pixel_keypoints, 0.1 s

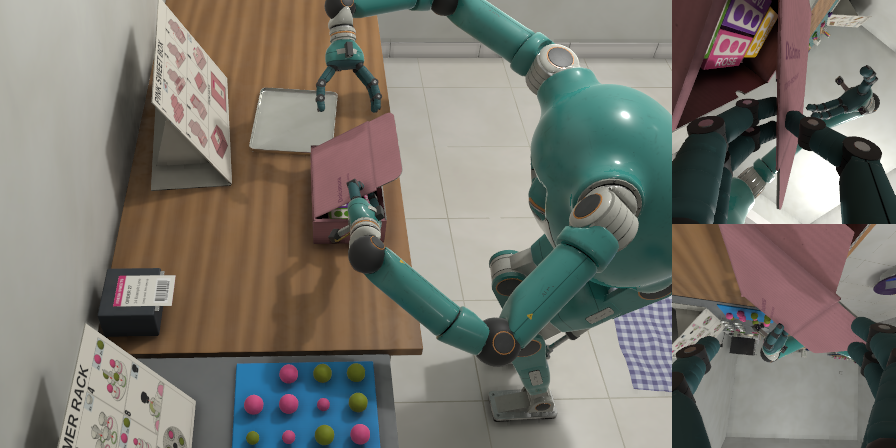R 29 -271 1713, 8 99 -10, 96 -5 27, 112, tips 0 -65 146, 12 64 147, -12 64 147. L 56 -73 1625, -1 -56 83, -50 -71 -49, 0, tips 0 8 143, 12 -10 145, -12 -9 145. Base. Camera 2094, 3 -67 -74

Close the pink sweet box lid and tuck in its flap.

R505260489486342495540333485t500500500i500500500m500500500 L527494500523445502526451500t500487494i500517492m500513494
